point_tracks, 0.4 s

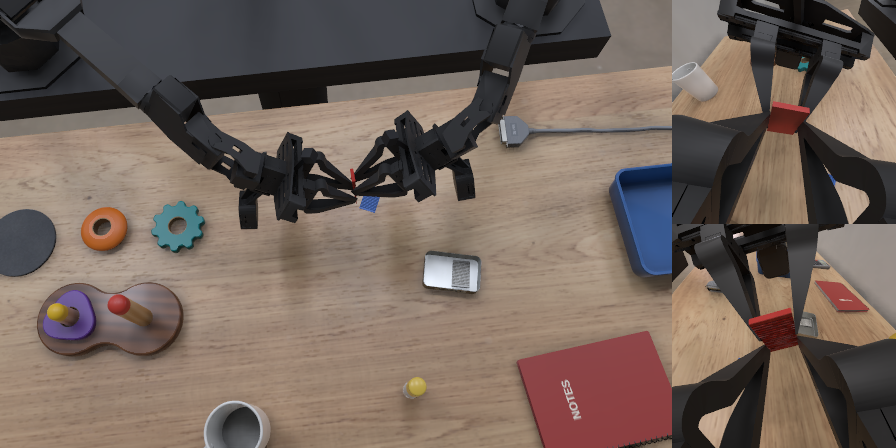R 16 -45 826, 89 27 37, 7 72 -69, 27. L 36 -58 814, -78 44 44, -2 -72 69, 27. Camera 894, -3 -34 -94
0: (270.3, 167.5, 0.781)
1: (344.6, 181.8, 0.842)
2: (347.4, 203.4, 0.810)
10: (430.5, 141.7, 0.761)
11: (359.0, 172.6, 0.830)
12: (360.5, 194.3, 0.798)

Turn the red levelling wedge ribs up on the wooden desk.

0: (270.2, 167.5, 0.781)
1: (344.9, 184.1, 0.839)
2: (347.1, 201.0, 0.813)
10: (430.4, 141.7, 0.761)
11: (358.6, 169.0, 0.836)
12: (360.9, 198.7, 0.792)
